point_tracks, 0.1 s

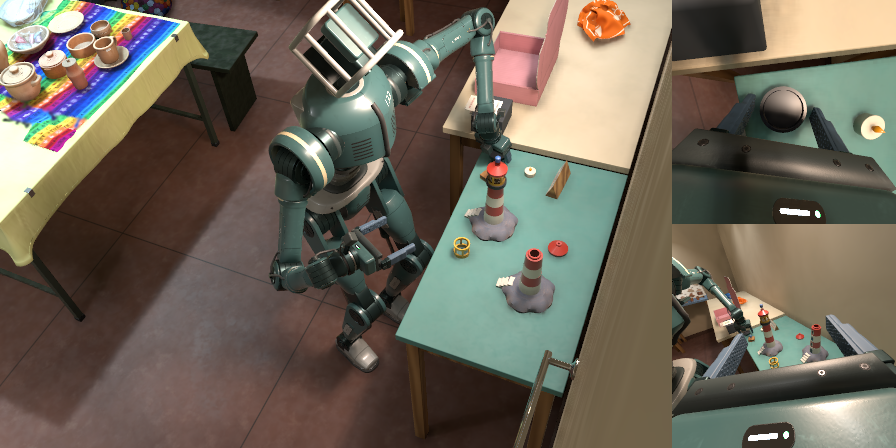R 144 26 1661, 85 -42 31, 51 54 -67, 110. L 543 -236 2308, 37 37 85, 70 50 -52, 77. Base. Camera 1713, -13 -63 -77
0: (352.7, 255.6, 1.624)
1: (379.8, 219.5, 1.704)
2: (410.3, 249.1, 1.617)
10: (490.5, 135.6, 2.206)
11: (508.7, 159.1, 2.283)
12: (485.1, 146.3, 2.333)
base: (0.000, 0.000, 0.000)

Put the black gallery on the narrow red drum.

0: (352.8, 255.7, 1.624)
1: (379.8, 219.5, 1.704)
2: (410.4, 249.1, 1.617)
10: (490.7, 135.4, 2.206)
11: (507.8, 158.3, 2.286)
12: (486.2, 146.6, 2.332)
